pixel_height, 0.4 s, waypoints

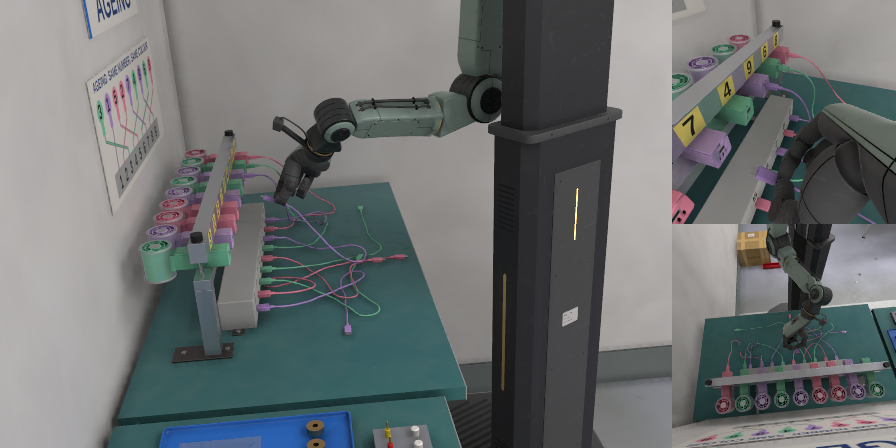R -167 557 1501, -51 85 -13, -4 13 99, 0, tips 22 45 129, 26 63 131, 9 54 76, -13 51 68. Base. Camera 713, -3 38 93, 100 7 0

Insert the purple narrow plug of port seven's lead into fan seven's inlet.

R264202158501504500500t501507497i500493496m500500501r500500500 B500500500
